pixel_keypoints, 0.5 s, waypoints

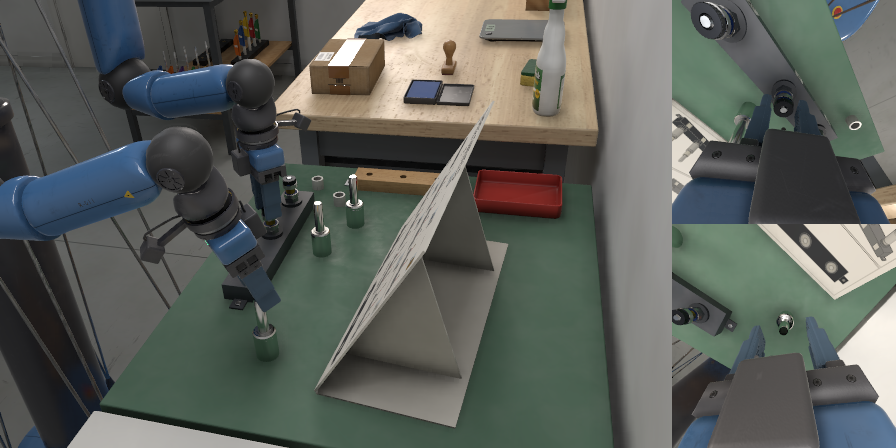R -106 85 890, 33 71 63, 49 44 -75, 56. L -118 -31 1143, 7 84 53, -46 -45 77, 34. Base. Camera 669, -7 -84 -54

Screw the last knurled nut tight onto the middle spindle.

R383498500 L423379500417474483447471517 B500500500
